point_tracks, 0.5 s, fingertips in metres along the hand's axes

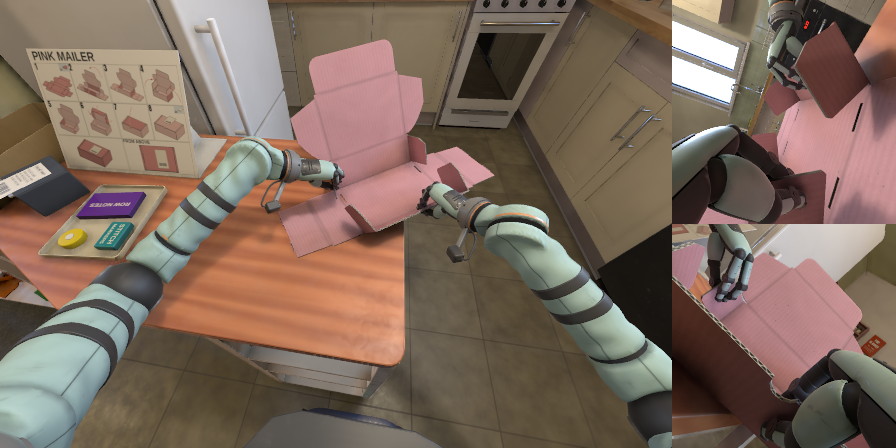R 192 -40 564, -20 17 96, -40 -91 8, 0, tips 13 29 103, 17 38 104, 3 39 104. L -6 -90 592, 32 22 92, -93 27 25, 0, tips 14 -34 104, 18 -43 106, 4 -44 105. Base. Head 9 38. Camera 1263, -4 -62 -78
0: (456.6, 189.2, 0.448)
1: (422.7, 209.4, 0.563)
2: (418.9, 201.3, 0.565)
3 thumb: (0.013, 0.029, 0.103)
4 index: (0.017, 0.038, 0.104)
5 middle: (0.003, 0.039, 0.104)
10: (312.0, 161.9, 0.482)
11: (328.6, 185.9, 0.595)
12: (336.4, 183.2, 0.590)
13 thumb: (0.014, -0.034, 0.104)
14 index: (0.018, -0.043, 0.106)
15 middle: (0.004, -0.044, 0.105)
base: (0.000, 0.000, 0.000)
head: (0.149, 0.663)

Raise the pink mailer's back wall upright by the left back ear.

0: (456.5, 189.4, 0.449)
1: (422.8, 209.6, 0.564)
2: (418.9, 201.5, 0.565)
3 thumb: (0.017, 0.059, 0.087)
4 index: (0.015, 0.018, 0.091)
5 middle: (0.005, 0.030, 0.099)
10: (306.8, 151.0, 0.492)
11: (326.7, 182.1, 0.599)
12: (334.3, 178.8, 0.594)
13 thumb: (0.024, -0.066, 0.085)
14 index: (0.015, -0.018, 0.092)
15 middle: (0.004, -0.028, 0.096)
